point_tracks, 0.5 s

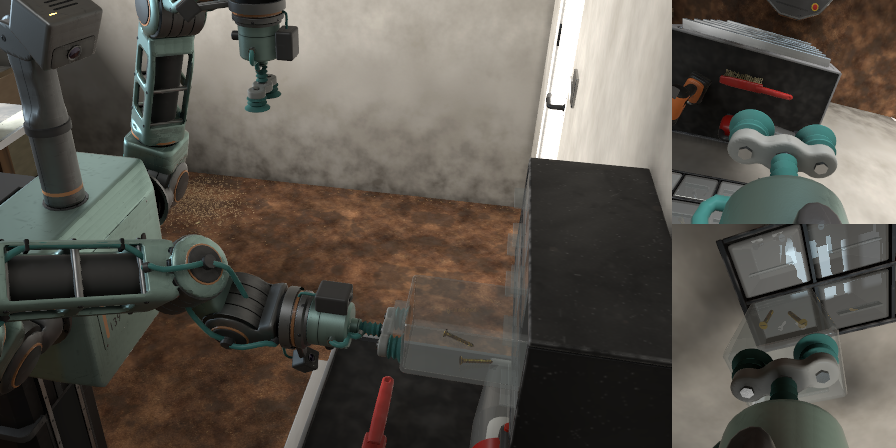R 75 119 760, 97 11 -20, 23 -52 82, 0. L -95 -161 921, 1 85 52, 23 -51 83, 40. Camera 511, -1 -85 -52
0: (297.7, 317.3, 0.784)
1: (403.2, 338.9, 0.752)
2: (405.9, 327.0, 0.769)
10: (256.5, 7.2, 0.858)
11: (269.4, 91.8, 0.946)
12: (255.0, 108.5, 0.896)

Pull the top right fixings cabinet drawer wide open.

0: (285.8, 316.7, 0.786)
1: (387.9, 349.7, 0.738)
2: (396.3, 314.3, 0.788)
10: (256.6, 7.4, 0.858)
11: (269.6, 92.0, 0.945)
12: (255.2, 108.8, 0.896)
